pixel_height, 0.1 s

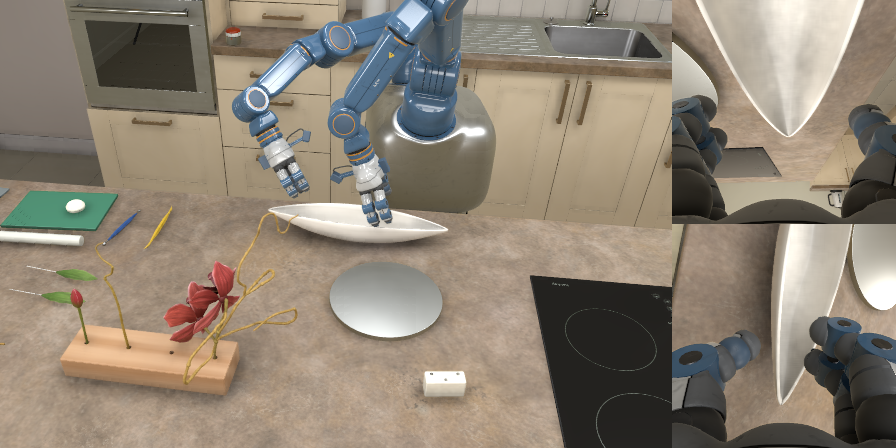R -85 771 1265, 50 77 -39, 3 -47 -88, 35, tips 0 -30 115, 15 28 117, -15 28 117. L 112 766 1189, 41 91 -8, 16 1 99, 99, tips 0 62 116, 15 -60 117, -15 -60 117. Camera 871, 0 57 82, 100 -1 0

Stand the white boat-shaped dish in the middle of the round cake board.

R297186095499500500498t500502500i500498500m500498500 L382202099500500500501t500500500i500500500m500500500
